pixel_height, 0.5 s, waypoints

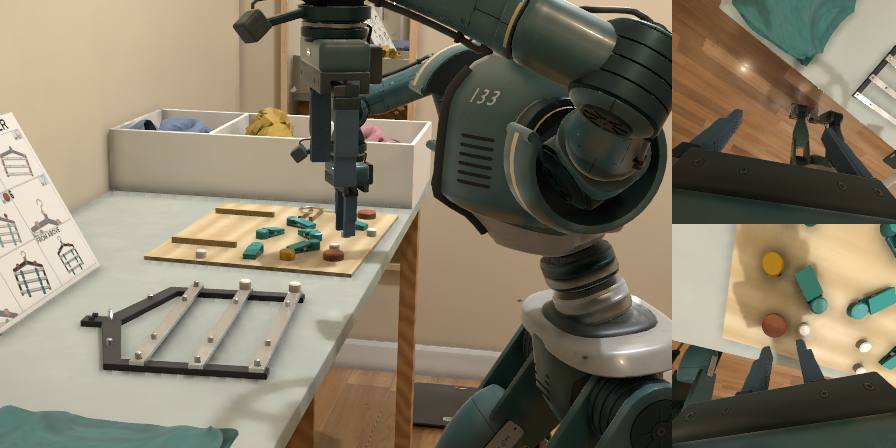R 25 493 1913, 0 100 0, -30 0 95, 34. L 0 210 1069, 0 100 0, -20 0 98, 110. Base. Camera 556, 0 25 97, 100 -2 0

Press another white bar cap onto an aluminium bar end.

R371211054500501500500 L331161346 B500500500
